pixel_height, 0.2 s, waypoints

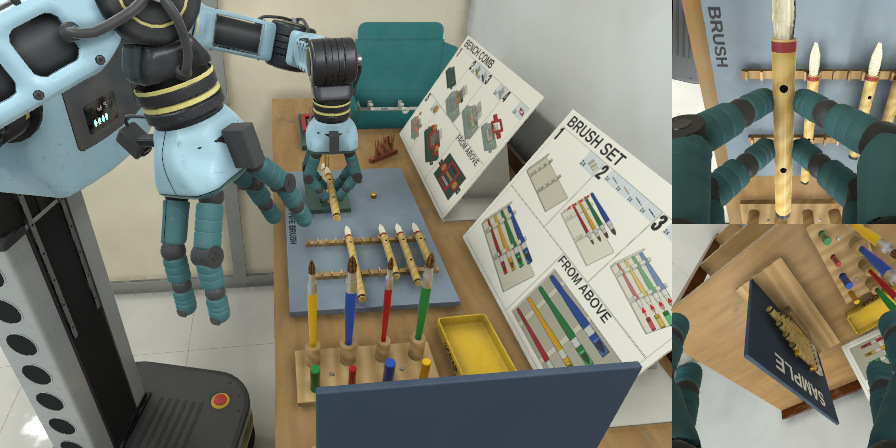R -73 278 351, 26 97 -4, 46 -9 88, 112, tips 19 -66 131, 19 66 131, -19 66 131, -19 -66 131. L 1 447 750, 1 100 0, 99 -1 11, 8, tips 19 12 130, 19 -12 130, -19 -12 130, -19 12 130. Base. Camera 583, 1 57 82, 100 -2 0

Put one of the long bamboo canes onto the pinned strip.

R247252305r500500500 L326147166500500501492t500492497i500513494m500512495r500488495 B500500500
